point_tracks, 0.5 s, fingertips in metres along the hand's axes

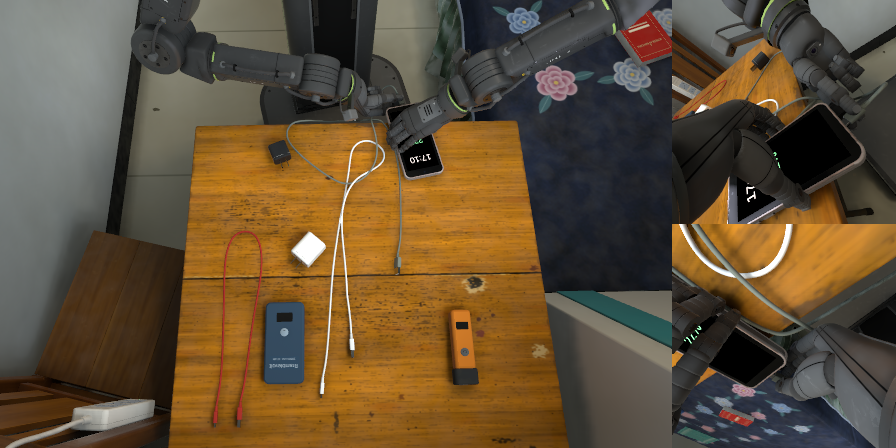R 128 -251 1031, 98 -12 19, -15 25 96, 5, tips 6 36 104, 17 57 108, 5 50 106, -9 36 47, -18 35 42. L 151 -184 1002, -2 28 96, 96 -25 10, 73, tips 7 5 104, 17 -81 105, 3 -82 105, -10 -83 102, -23 -74 92. Base. Camera 1551, 0 -34 -94
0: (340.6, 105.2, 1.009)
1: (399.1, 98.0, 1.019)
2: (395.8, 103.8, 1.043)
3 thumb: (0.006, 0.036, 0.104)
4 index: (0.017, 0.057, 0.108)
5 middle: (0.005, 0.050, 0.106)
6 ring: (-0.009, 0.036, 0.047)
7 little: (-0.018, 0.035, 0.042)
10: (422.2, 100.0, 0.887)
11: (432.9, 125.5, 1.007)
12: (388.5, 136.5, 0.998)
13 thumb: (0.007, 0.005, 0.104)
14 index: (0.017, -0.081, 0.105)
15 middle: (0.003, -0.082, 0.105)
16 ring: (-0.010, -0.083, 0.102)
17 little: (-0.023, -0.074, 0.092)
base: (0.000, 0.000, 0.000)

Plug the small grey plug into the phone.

0: (341.6, 103.7, 1.010)
1: (400.3, 99.7, 1.021)
2: (397.7, 104.7, 1.039)
3 thumb: (0.013, 0.046, 0.100)
4 index: (0.017, 0.065, 0.107)
5 middle: (0.005, 0.041, 0.102)
10: (421.4, 99.9, 0.888)
11: (428.9, 125.9, 1.007)
12: (391.8, 135.2, 1.000)
13 thumb: (0.014, -0.033, 0.104)
14 index: (0.017, -0.059, 0.105)
15 middle: (0.004, -0.071, 0.105)
16 ring: (-0.011, -0.077, 0.103)
